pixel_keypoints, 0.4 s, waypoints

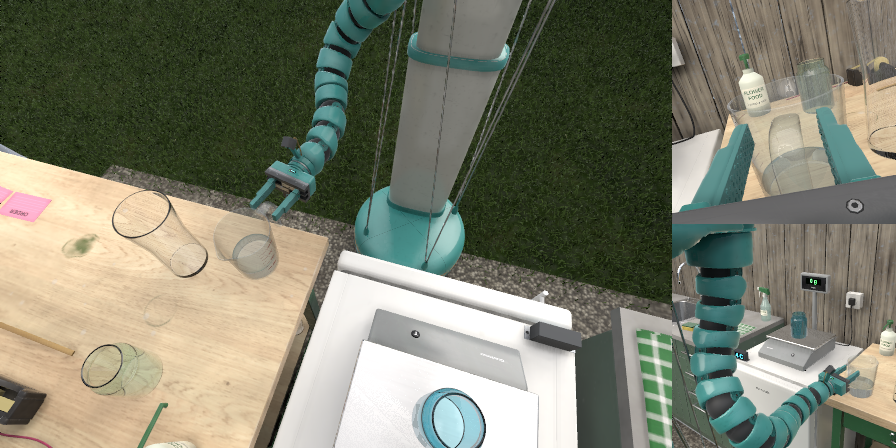R -155 -33 742, -50 70 -50, -86 -41 29, 50. Camera 743, -5 -51 -86

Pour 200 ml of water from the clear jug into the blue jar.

R457430493439492493414473494
